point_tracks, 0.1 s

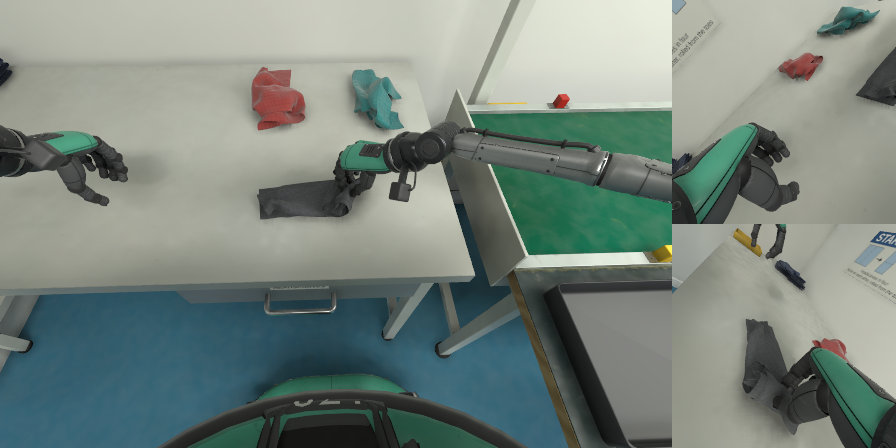R 25 -71 633, -17 47 87, -88 -46 7, 4, tips 14 35 125, 16 55 125, 5 53 126, -13 48 122, -27 49 109. L -385 -64 517, -1 54 84, -13 84 -53, 36, tips 15 -21 124, 21 -72 125, 4 -73 125, -12 -73 122, -28 -75 109. Base. Head -3 52. Camera 1308, 0 -54 -84
0: (361.3, 149.9, 0.528)
1: (352.2, 191.3, 0.632)
2: (342.2, 186.2, 0.633)
3: (0.014, 0.035, 0.125)
4: (0.016, 0.055, 0.125)
5: (0.005, 0.053, 0.126)
6: (-0.013, 0.048, 0.122)
7: (-0.027, 0.049, 0.109)
10: (54.3, 129.6, 0.416)
11: (99.9, 198.8, 0.502)
12: (117.3, 173.3, 0.532)
13: (0.015, -0.021, 0.124)
14: (0.021, -0.072, 0.125)
15: (0.004, -0.073, 0.125)
16: (-0.012, -0.073, 0.122)
17: (-0.028, -0.075, 0.109)
base: (0.000, 0.000, 0.000)
head: (-0.051, 0.901)

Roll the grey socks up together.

0: (349.5, 140.3, 0.520)
1: (348.6, 186.1, 0.621)
2: (339.6, 182.8, 0.624)
3: (0.019, 0.070, 0.109)
4: (0.020, 0.036, 0.117)
5: (0.005, 0.041, 0.120)
10: (53.9, 129.5, 0.415)
11: (99.5, 198.9, 0.502)
12: (117.2, 173.2, 0.532)
13: (0.015, -0.021, 0.125)
14: (0.021, -0.073, 0.125)
15: (0.004, -0.072, 0.125)
head: (-0.053, 0.901)
